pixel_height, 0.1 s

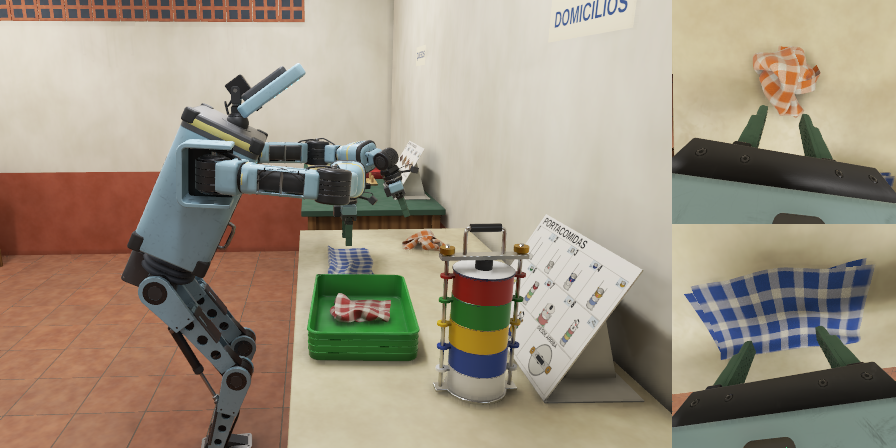R 36 494 1705, -1 100 0, 10 0 -99, 85. L 257 450 1899, 37 93 -3, -9 0 -100, 45. Base. Camera 580, 0 25 97, 100 0 0

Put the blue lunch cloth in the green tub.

R347237086500507500500 L406211131499498499500 B500500500
